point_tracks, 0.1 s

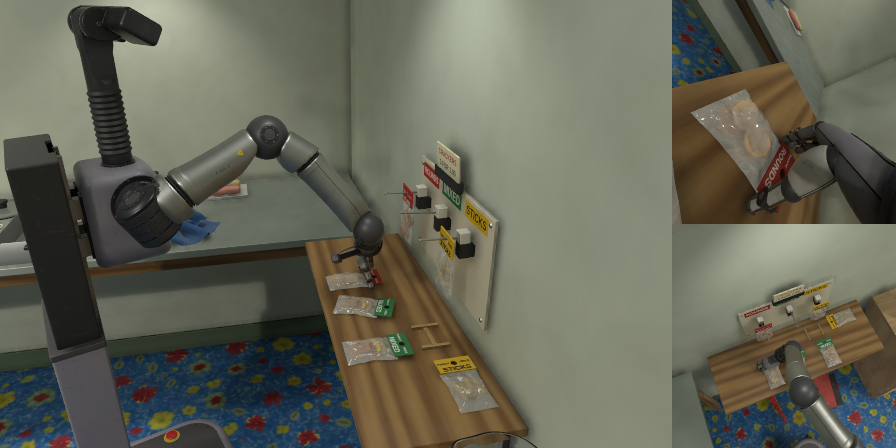R 76 129 1339, 19 88 44, -16 -41 90, 79, tips 12 -6 104, 17 85 105, 4 85 105, -11 86 102. Base. Camera 688, -2 -91 -41
0: (357.4, 232.8, 1.286)
1: (370.1, 285.0, 1.295)
2: (361.6, 265.1, 1.383)
3: (0.012, -0.006, 0.104)
4: (0.017, 0.085, 0.105)
5: (0.004, 0.085, 0.105)
6: (-0.011, 0.086, 0.102)
base: (0.000, 0.000, 0.000)

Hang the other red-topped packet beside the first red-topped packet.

0: (357.9, 234.4, 1.288)
1: (370.6, 286.4, 1.297)
2: (362.1, 266.5, 1.385)
4: (0.018, 0.085, 0.106)
